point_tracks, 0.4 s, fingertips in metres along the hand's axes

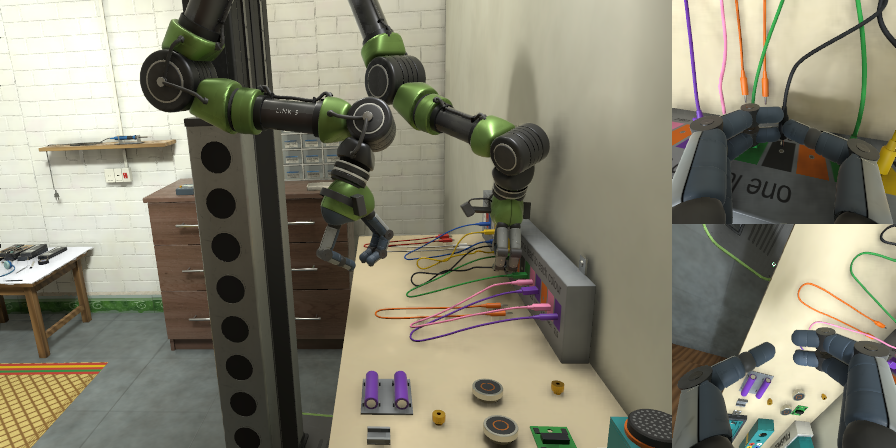R 41 72 874, 20 93 31, 86 -32 40, 16, tips 0 -17 129, 12 16 131, -12 16 130. L 313 89 983, -5 100 8, 12 -7 99, 0, tips 0 7 125, 12 -9 130, -12 -10 130. Base. Camera 1225, -5 -96 -27
0: (345.7, 198.6, 0.836)
1: (350.2, 269.8, 0.867)
2: (368.2, 262.3, 0.881)
3 thumb: (0.000, -0.017, 0.129)
4 index: (0.012, 0.016, 0.131)
5 middle: (-0.012, 0.016, 0.130)
10: (505.7, 206.6, 0.973)
11: (499.8, 269.1, 0.992)
12: (501.8, 270.8, 0.973)
13 thumb: (0.000, 0.007, 0.125)
14 index: (0.012, -0.009, 0.130)
15 middle: (-0.012, -0.010, 0.130)
base: (0.000, 0.000, 0.000)

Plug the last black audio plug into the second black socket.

0: (345.6, 198.6, 0.836)
1: (350.3, 269.7, 0.867)
2: (368.1, 262.3, 0.881)
4 index: (0.012, 0.017, 0.131)
10: (511.3, 206.3, 0.973)
11: (505.7, 269.0, 0.991)
12: (507.9, 270.6, 0.971)
13 thumb: (0.000, -0.010, 0.113)
14 index: (0.012, 0.007, 0.119)
15 middle: (-0.012, 0.008, 0.118)
